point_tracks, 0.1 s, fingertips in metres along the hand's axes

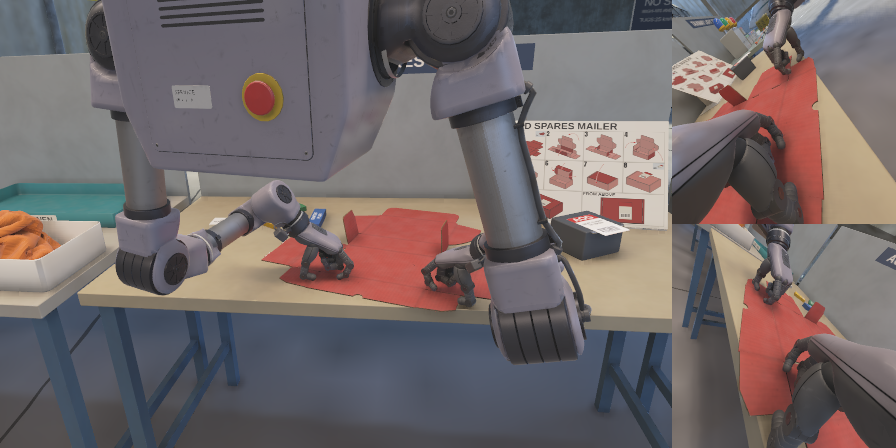R 232 152 1002, -3 89 46, -59 -38 71, 33, tips 13 12 109, 24 77 110, 5 44 74, -11 40 67, -27 37 60. L -20 128 1097, 4 93 37, -99 8 -9, 29, tips 15 -15 108, 23 -75 109, 5 -44 74, -11 -40 66, -27 -37 59. Base. Camera 520, -4 -93 -37
0: (454.0, 245.9, 0.947)
1: (455.7, 301.9, 0.983)
2: (436.6, 289.5, 1.020)
3 thumb: (0.013, 0.012, 0.109)
4 index: (0.024, 0.077, 0.110)
5 middle: (0.005, 0.044, 0.074)
6 ring: (-0.011, 0.040, 0.067)
7 little: (-0.027, 0.037, 0.060)
10: (323.5, 230.5, 1.053)
11: (315.5, 279.8, 1.095)
12: (336.9, 277.8, 1.099)
13 thumb: (0.015, -0.015, 0.108)
14 index: (0.023, -0.075, 0.109)
15 middle: (0.005, -0.044, 0.074)
16 ring: (-0.011, -0.040, 0.066)
17 little: (-0.027, -0.037, 0.059)
base: (0.000, 0.000, 0.000)

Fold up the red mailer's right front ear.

0: (450.9, 245.4, 0.948)
1: (449.2, 299.3, 0.990)
2: (435.7, 290.2, 1.017)
3 thumb: (0.017, 0.017, 0.108)
10: (322.8, 234.7, 1.055)
11: (314.4, 283.7, 1.097)
12: (336.3, 281.8, 1.102)
13 thumb: (0.015, -0.016, 0.110)
14 index: (0.023, -0.079, 0.111)
16 ring: (-0.011, -0.040, 0.067)
17 little: (-0.027, -0.038, 0.060)
